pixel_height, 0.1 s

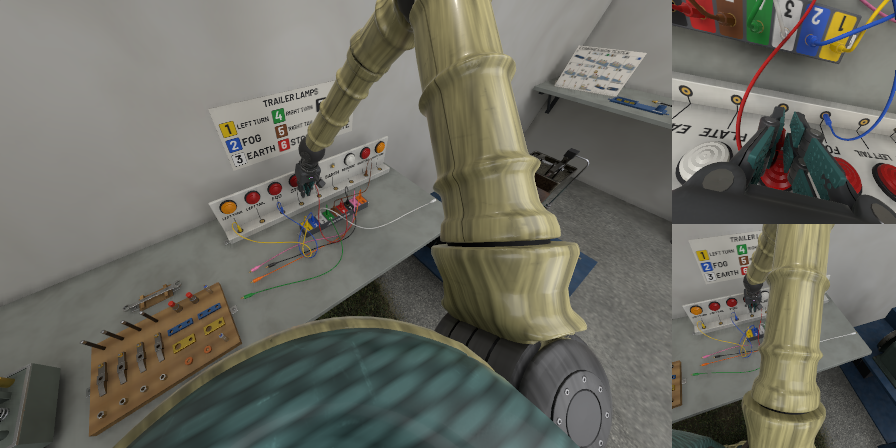R -131 607 714, -23 94 24, -86 -9 -50, 11. Base. Head -26 49. Camera 745, 0 76 66, 100 0 0

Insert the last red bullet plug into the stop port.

R303193107504493493489 B500500500 E501500
